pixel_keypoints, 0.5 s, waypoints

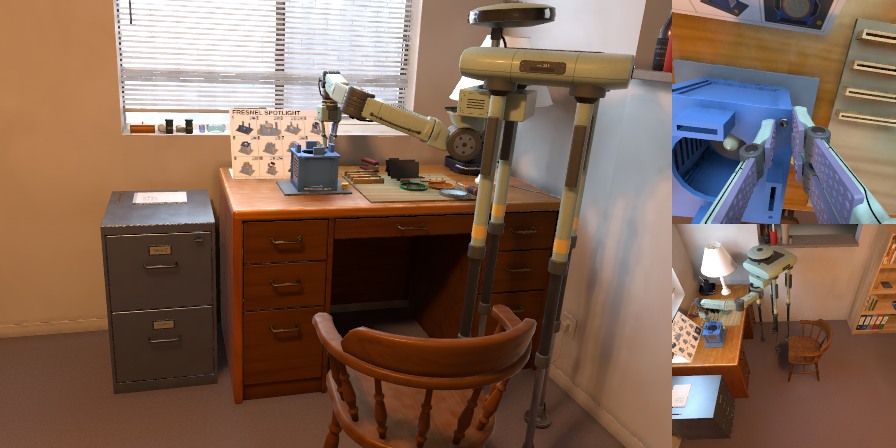R -30 -314 2319, -4 95 30, 93 -8 37, 15. Base. Camera 576, 5 -95 -31

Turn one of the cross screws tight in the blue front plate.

R494334502492380498493377507
